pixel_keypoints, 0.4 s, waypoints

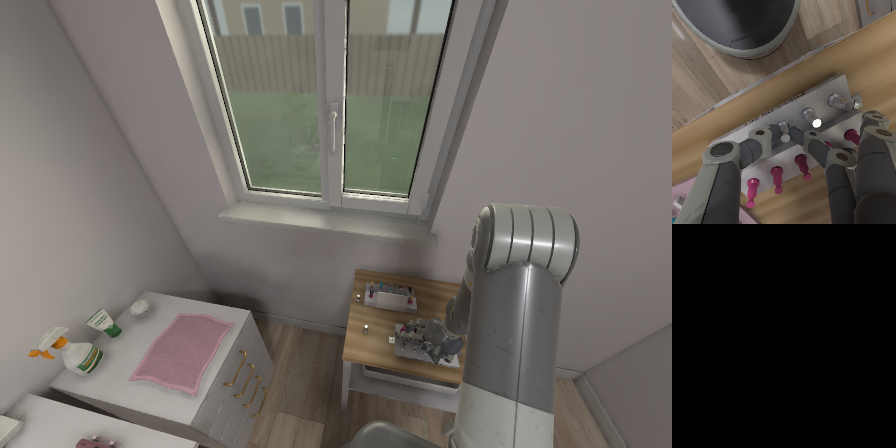R 333 451 805, -10 73 68, -75 -50 43, 7, tips 0 -16 175, 30 108 170, 0 14 177, -30 97 176. Base. Camera 891, 0 -79 -62

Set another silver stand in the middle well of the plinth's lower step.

R605666499595691497587679503t500498500i500501500m500501500r500500500 B500500500
